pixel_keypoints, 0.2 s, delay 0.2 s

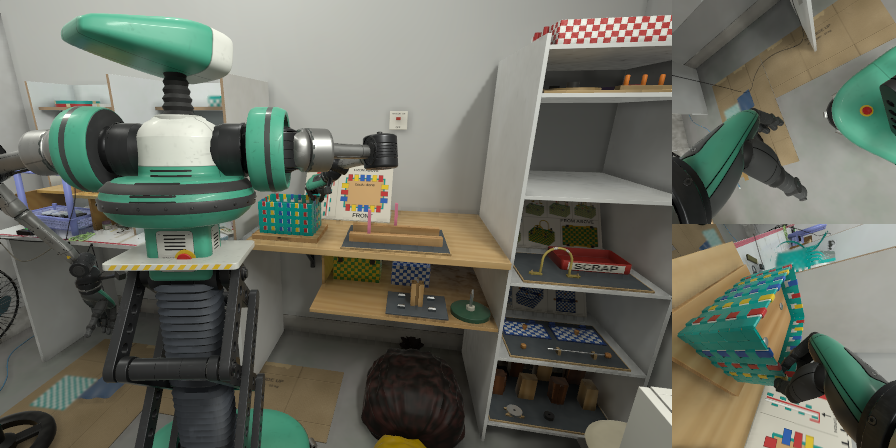R -77 -100 1448, 9 58 81, -97 -13 21, 1, tips 14 34 124, 16 55 125, 6 45 63, -11 43 56, -22 41 51. L -723 332 1083, 0 98 -22, 2 -22 -98, 96, tips 15 12 123, 21 -106 124, 4 -106 125, -13 -107 122, -28 -104 102. Base. Camera 1281, 0 -95 -30

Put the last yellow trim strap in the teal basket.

R476433500484463499477462501t501497500i499504500m500499501r500500500l501499501 L271600500 B500500500
